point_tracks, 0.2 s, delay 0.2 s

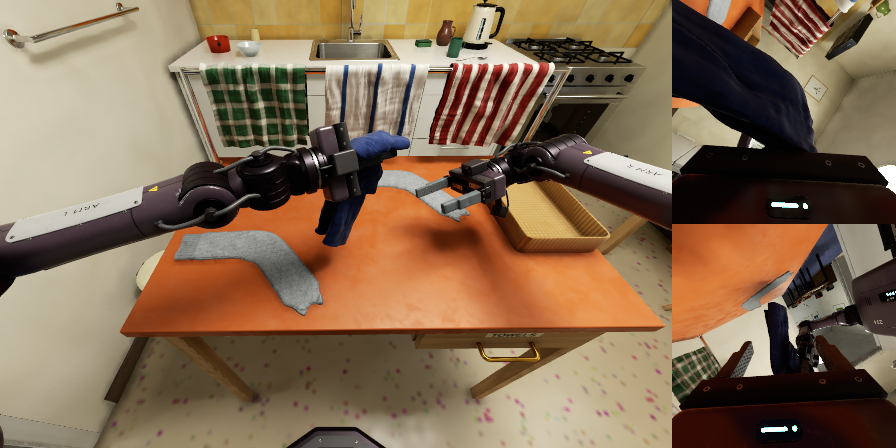R 202 -52 542, -93 36 -7, 21 39 -90, 90. L 86 -124 439, 91 -31 29, -23 -93 -27, 6. Base. Head 0 46. Camera 1355, 0 -69 -72
0: (484.6, 177.7, 0.550)
1: (419.3, 190.4, 0.592)
2: (448.7, 206.7, 0.493)
10: (319.9, 166.3, 0.405)
11: (384.8, 141.0, 0.436)
12: (387.5, 156.5, 0.443)
base: (0.000, 0.000, 0.000)
head: (0.000, 0.800)

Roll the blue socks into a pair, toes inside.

0: (472.3, 182.5, 0.562)
1: (408.5, 188.9, 0.594)
2: (437.0, 211.2, 0.503)
10: (317.9, 157.6, 0.394)
11: (385.2, 134.8, 0.426)
12: (389.6, 149.3, 0.426)
base: (0.000, 0.000, -0.001)
